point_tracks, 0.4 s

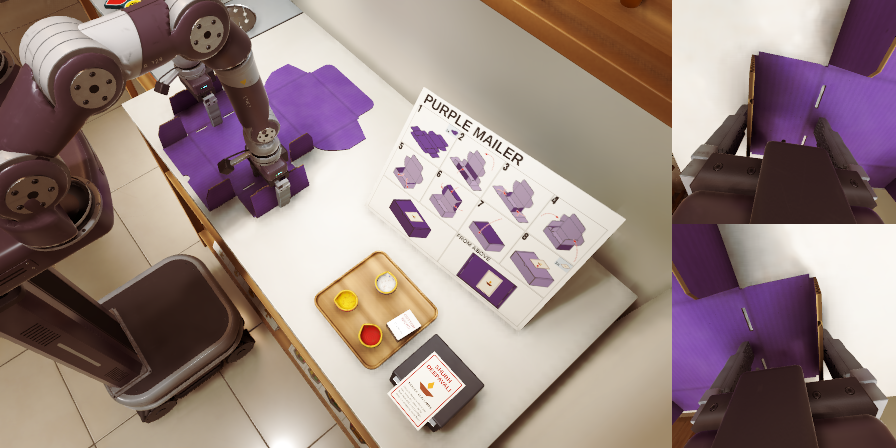R -151 -89 1088, -2 47 88, 61 71 -36, 94. L -336 -298 1209, 3 52 85, 62 66 -43, 94. Base. Camera 917, -1 -49 -87
0: (264.5, 153.8, 0.982)
1: (256.8, 168.5, 1.109)
2: (284.2, 201.5, 1.068)
10: (191.6, 71.2, 1.107)
11: (216.4, 120.6, 1.185)
12: (194.5, 96.1, 1.233)
base: (0.000, 0.000, 0.000)

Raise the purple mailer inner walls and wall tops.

0: (262.5, 147.4, 0.971)
1: (254.5, 162.3, 1.097)
2: (282.2, 195.8, 1.057)
10: (191.0, 67.1, 1.091)
11: (216.5, 117.6, 1.168)
12: (194.6, 93.5, 1.218)
